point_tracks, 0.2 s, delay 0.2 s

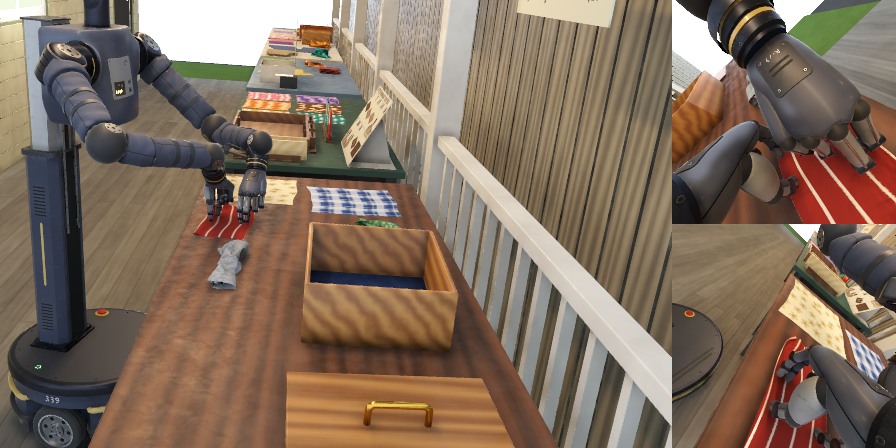R -356 -30 2015, -8 94 32, 7 -31 95, 35, tips 15 22 125, 24 72 125, 6 72 125, -10 41 66, -22 39 60. L -260 -21 2010, -8 94 34, 7 -34 94, 34, tips 15 -22 124, 24 -72 125, 6 -72 125, -10 -41 66, -22 -39 60. Base. Camera 686, 8 -94 -33
0: (213.2, 172.5, 1.977)
1: (210.0, 215.4, 1.989)
2: (214.5, 209.8, 2.041)
3: (0.015, 0.022, 0.125)
4: (0.024, 0.072, 0.125)
5: (0.006, 0.072, 0.125)
6: (-0.010, 0.041, 0.066)
7: (-0.022, 0.039, 0.060)
10: (246.3, 175.9, 1.969)
11: (246.8, 212.6, 2.035)
12: (243.2, 218.8, 1.984)
13: (0.015, -0.022, 0.124)
14: (0.024, -0.072, 0.125)
15: (0.006, -0.072, 0.125)
16: (-0.010, -0.041, 0.066)
17: (-0.022, -0.039, 0.060)
base: (0.000, 0.000, 0.000)

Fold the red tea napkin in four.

0: (213.2, 173.4, 1.978)
1: (210.0, 216.3, 1.990)
2: (214.5, 210.6, 2.042)
7: (-0.021, 0.039, 0.059)
10: (246.3, 178.5, 1.972)
11: (246.8, 215.1, 2.039)
12: (243.2, 221.3, 1.988)
